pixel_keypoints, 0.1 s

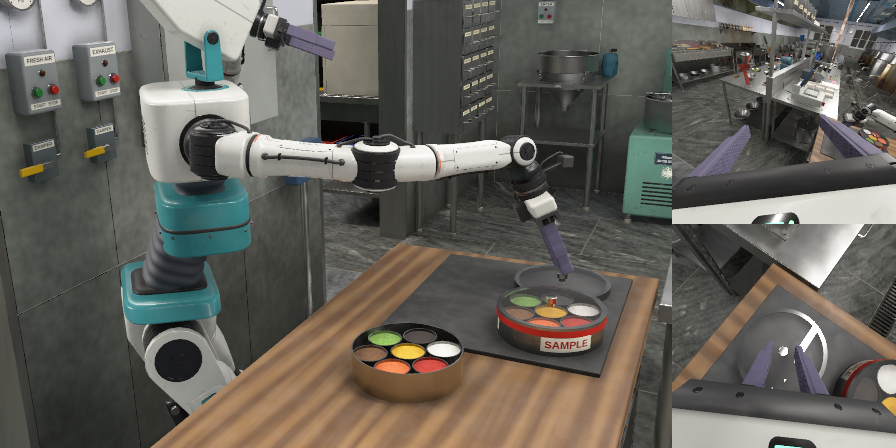R 461 80 1563, 43 86 28, 1 31 -95, 39. L -16 -440 1937, 94 34 2, 1 5 -100, 128. Base. Camera 637, -3 -95 -31

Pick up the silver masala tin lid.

R702496504718563504727578504 L448215500 B500500500
